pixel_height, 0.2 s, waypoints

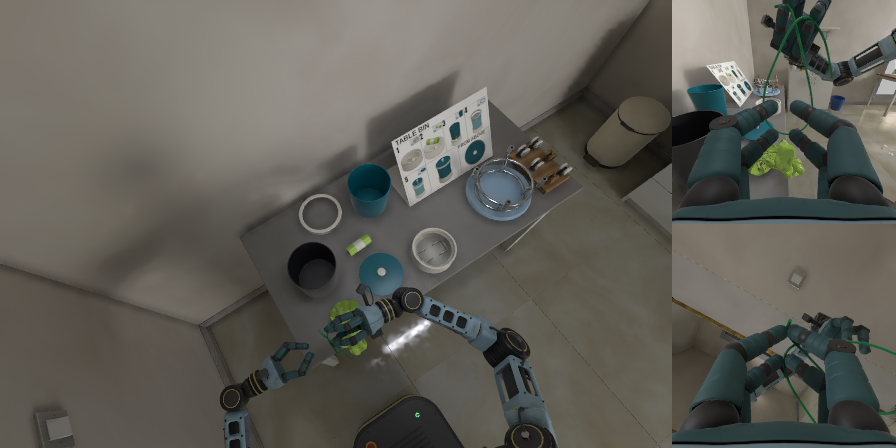R -91 932 98, -89 -17 -43, -34 87 35, 0, tips 18 -3 129, 19 10 130, -19 8 128, -19 -8 128. L -177 1046 68, 86 0 52, 52 0 -86, 11, tips 19 14 131, 19 -14 131, -19 -14 131, -19 14 131. Base. Camera 1313, -8 91 40, 100 9 0

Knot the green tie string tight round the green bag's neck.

R332335381t500506497i500492497m500495498r500506498 L312347262500500500501t500500500i500500500m500500500r500500500 B500500500
